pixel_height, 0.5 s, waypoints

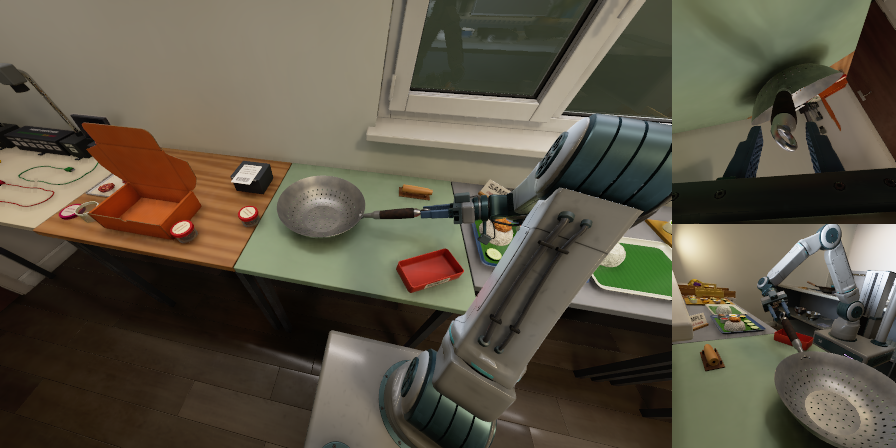R 270 481 467, -86 41 30, -46 -41 -79, 44. Base. Camera 634, 0 75 66, 100 0 0

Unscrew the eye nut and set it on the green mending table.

R425211153385554540500 B500500500
